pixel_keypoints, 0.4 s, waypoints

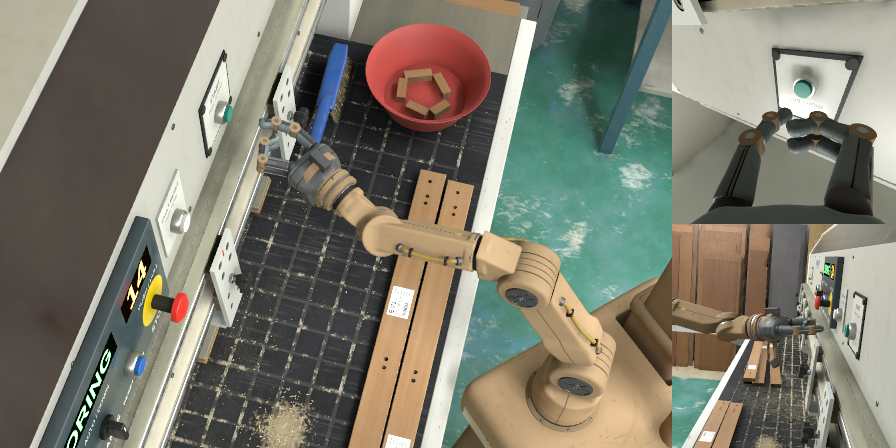R -99 -142 1540, -71 -67 20, -69 62 -37, 0, tips 0 2 123, 10 9 91, -10 9 91. Camera 1717, 1 -50 -87

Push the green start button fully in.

R532449495477360495467373495t500499500i500500500m500500500
